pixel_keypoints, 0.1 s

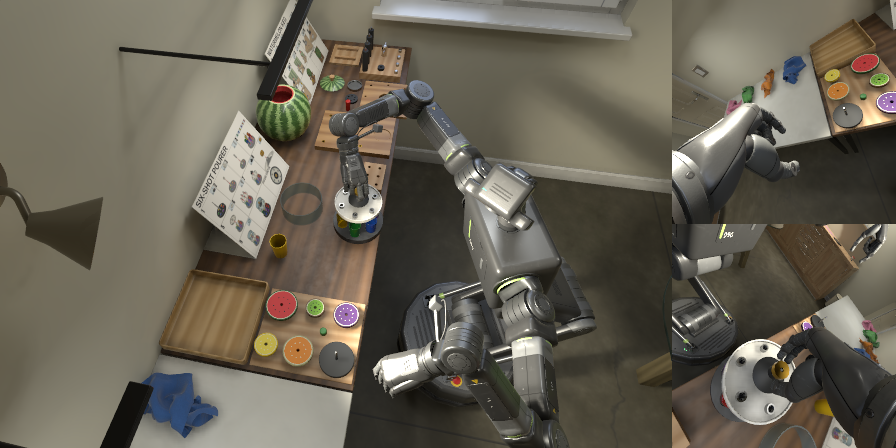R 74 -107 1422, 3 55 83, 27 80 -54, 34, tips 15 23 124, 24 71 125, 6 71 125, -10 40 66, -21 39 60. L 130 332 970, 3 55 83, 99 -12 5, 33, tips 15 -13 125, 15 -80 126, 6 -43 74, -10 -41 66, -22 -39 59. Base. Camera 1314, -3 -55 -83

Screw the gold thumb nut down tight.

R522412500521441498522457502t500505500i500495500m500495500r500500500l500500500 L563700500571722500544727500t500500500i500501500m500500500r500500499l500500500 B500500500
